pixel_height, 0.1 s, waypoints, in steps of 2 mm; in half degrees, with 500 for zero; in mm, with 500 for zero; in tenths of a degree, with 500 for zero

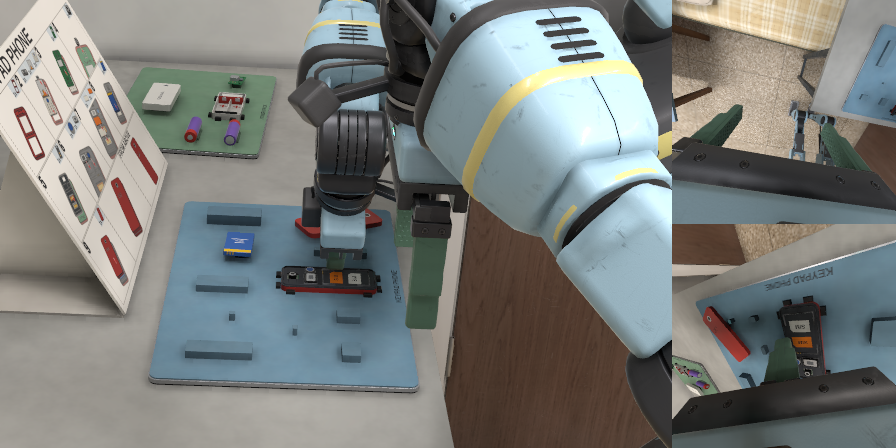R 40 635 1182, -2 90 43, 3 43 -90, 0. L 83 391 718, 0 100 0, -2 0 100, 110. Base. Camera 1467, 3 45 89, 100 -6 0

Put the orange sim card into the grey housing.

R335259415500500500501 L415268538 B500500500
